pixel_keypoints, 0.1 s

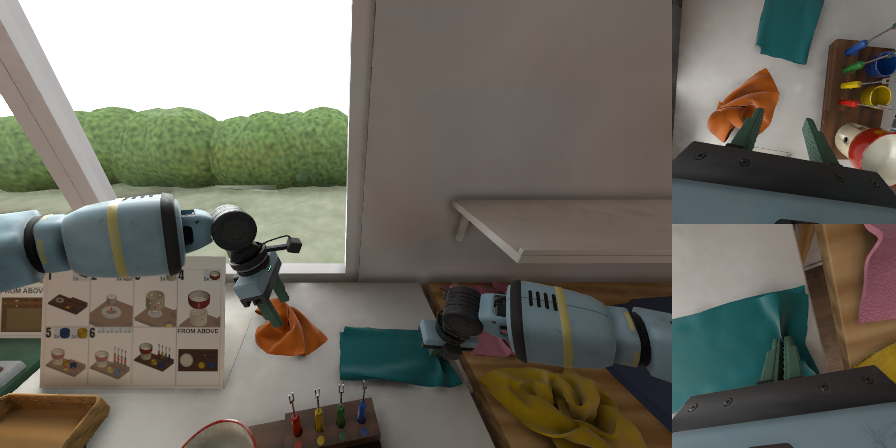R 255 328 576, 1 76 65, 100 3 -6, 3. L -120 181 480, 29 85 45, -1 47 -88, 55. Base. Head 0 29. Camera 578, 0 -88 -48

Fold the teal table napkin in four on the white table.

R612653499591686497604687496 L418561502 B500500500 E499501
